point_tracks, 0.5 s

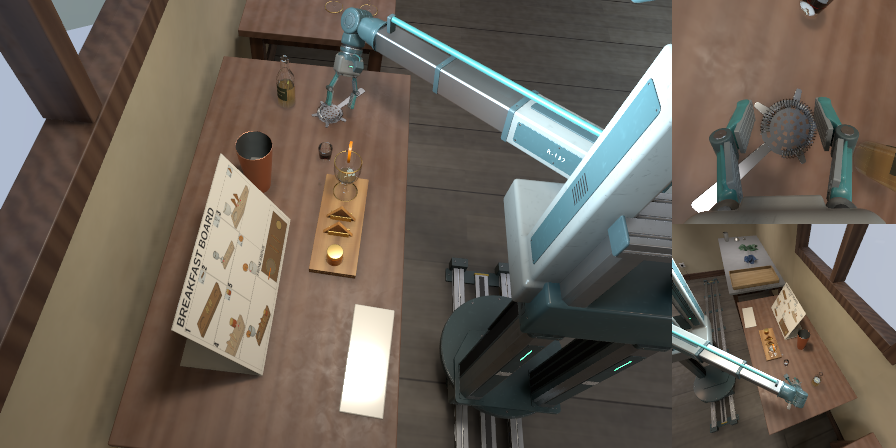R 13 -359 1555, -21 90 39, -93 -6 -36, 58. Base. Camera 2046, 4 -51 -86
0: (348.0, 60.3, 1.508)
1: (351.5, 103.5, 1.569)
2: (326.8, 99.7, 1.540)
base: (0.000, 0.000, 0.000)

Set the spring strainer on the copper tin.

0: (365.6, 54.9, 1.563)
1: (355.6, 97.2, 1.578)
2: (333.4, 83.6, 1.582)
